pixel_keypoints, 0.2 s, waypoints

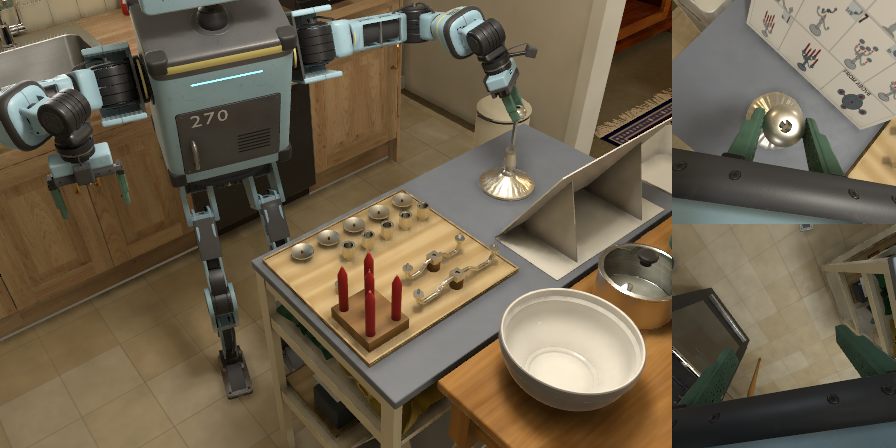R -483 -40 1329, 4 78 63, 93 -26 26, 110. L 458 -284 1671, 47 79 40, -39 59 -70, 43. Base. Camera 1077, -4 -78 -63

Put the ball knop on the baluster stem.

L661272502676342504680326500 B500500500
